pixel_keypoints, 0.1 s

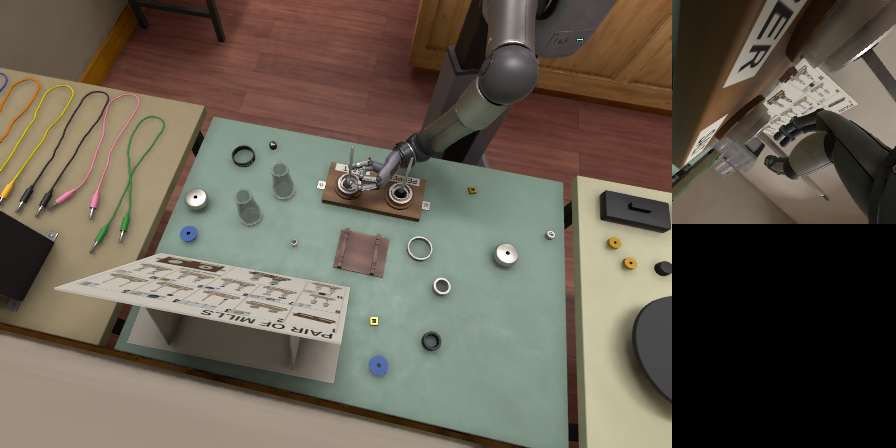R 37 -118 944, -98 -10 16, -15 91 -38, 22, tips 12 22 104, 20 56 105, 5 57 105, -9 34 55. Base. Camera 897, 2 -41 -91

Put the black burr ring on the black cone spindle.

R572429495522414494520434497t500500500i500500499m500499500r500500499
